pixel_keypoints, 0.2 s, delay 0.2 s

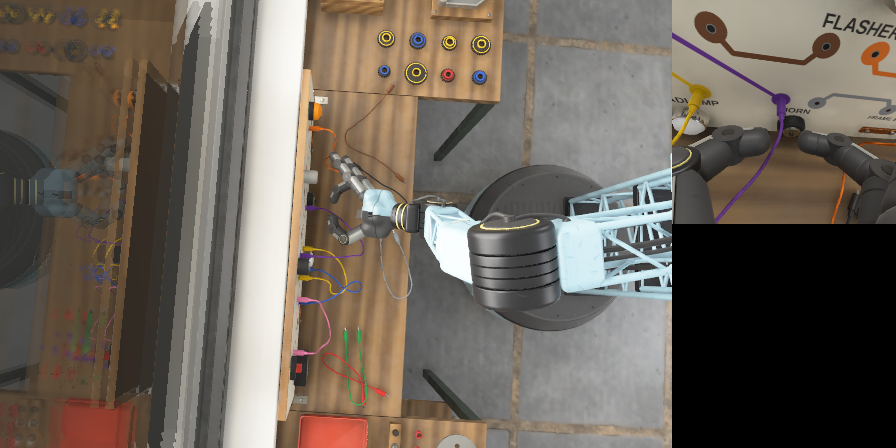R -12 -37 1371, -85 -11 51, 10 -99 -3, 24, tips 0 -25 158, 30 125 157, 0 23 160, -30 123 159. Base. Camera 1467, 1 -9 -100

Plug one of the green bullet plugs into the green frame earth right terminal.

R537483494494487498496464498t500500500i500499500m500501500r500502498 B500500500
